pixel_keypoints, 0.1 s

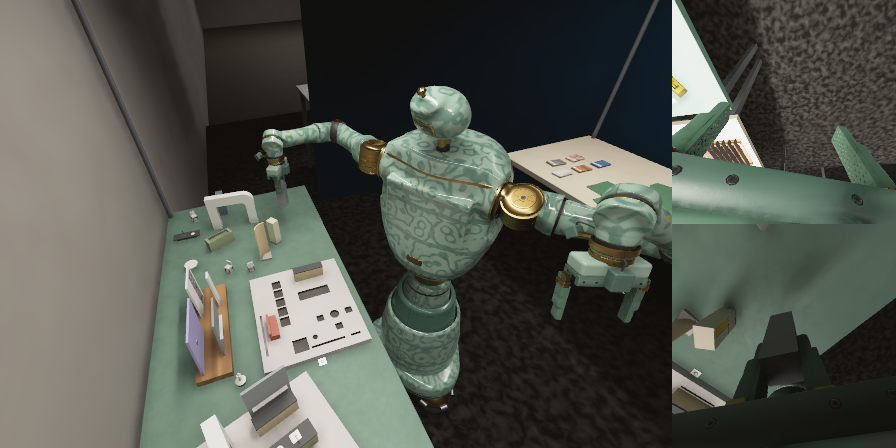R -228 -148 1365, 4 78 62, 22 -62 76, 29. L 485 169 626, 3 92 40, 99 1 -10, 110. Base. Camera 908, -5 -79 -62

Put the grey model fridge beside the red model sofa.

R438412450441454460445450444 L771549500788633500716629500 B500500500
